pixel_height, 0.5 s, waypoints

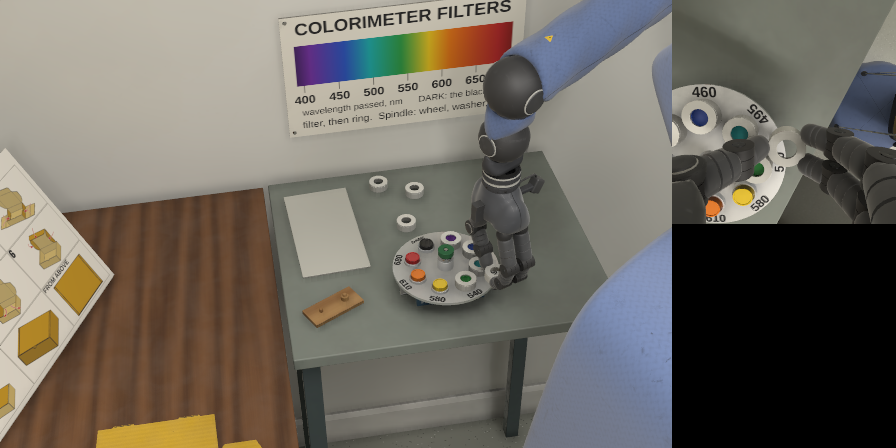R 206 1134 1233, 0 100 0, 48 0 -88, 26, tips 0 -25 177, 15 24 178, -15 24 178. Camera 1226, -3 64 77, 100 5 0

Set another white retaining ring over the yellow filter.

R440268087500520500485t500509497i500493498m500493498
